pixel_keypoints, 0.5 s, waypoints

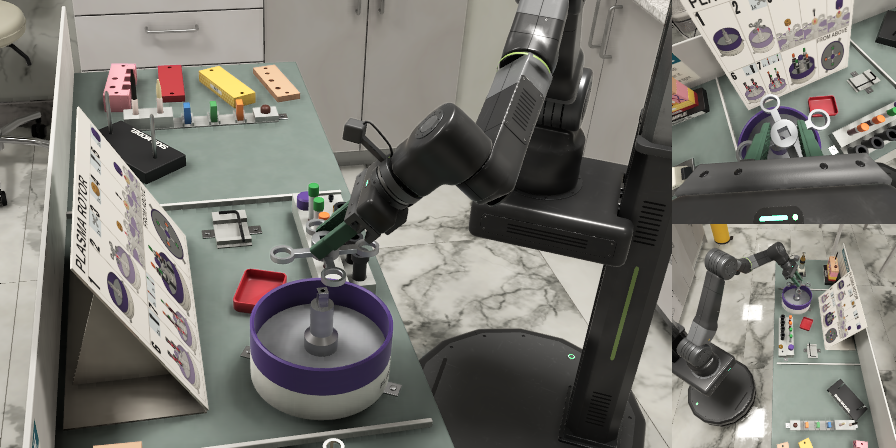R -16 20 1240, -68 54 49, 16 -55 82, 37. Base. Camera 932, 4 -83 -56

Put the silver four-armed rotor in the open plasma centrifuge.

R552483505486570508491541500 B500500500
